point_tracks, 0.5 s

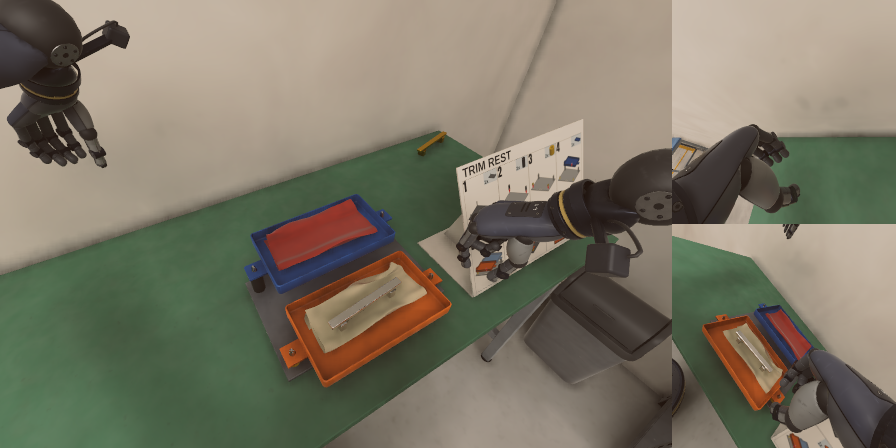R 220 66 471, 0 71 71, -79 -43 44, 13, tips 15 27 124, 15 66 125, 6 43 74, -10 40 66, -21 39 60. L -421 -116 523, 1 71 70, 92 27 -28, 40, tips 15 -19 125, 21 -74 125, 4 -74 126, -12 -75 121, -28 -77 109. Base. Head 3 45. Camera 616, 0 -71 -71
0: (510.5, 208.1, 0.386)
1: (490.1, 271.7, 0.464)
2: (468.7, 261.1, 0.478)
3: (0.015, 0.027, 0.124)
4: (0.015, 0.066, 0.125)
5: (0.006, 0.043, 0.074)
6: (-0.010, 0.040, 0.066)
7: (-0.021, 0.039, 0.060)
10: (38.1, 81.7, 0.439)
11: (98.9, 158.5, 0.515)
12: (74.4, 151.2, 0.531)
13: (0.015, -0.019, 0.125)
14: (0.021, -0.074, 0.125)
15: (0.004, -0.074, 0.126)
16: (-0.012, -0.075, 0.121)
17: (-0.028, -0.077, 0.109)
base: (0.000, 0.000, 0.000)
head: (0.053, 0.785)

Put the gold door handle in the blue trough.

0: (511.3, 208.5, 0.386)
1: (490.6, 272.0, 0.464)
2: (469.2, 261.4, 0.478)
3: (0.015, 0.028, 0.124)
4: (0.015, 0.067, 0.125)
5: (0.006, 0.043, 0.075)
7: (-0.021, 0.039, 0.059)
10: (39.5, 81.9, 0.439)
11: (99.9, 158.6, 0.515)
12: (75.3, 151.3, 0.532)
13: (0.015, -0.019, 0.124)
16: (-0.012, -0.075, 0.122)
base: (0.000, 0.000, -0.238)
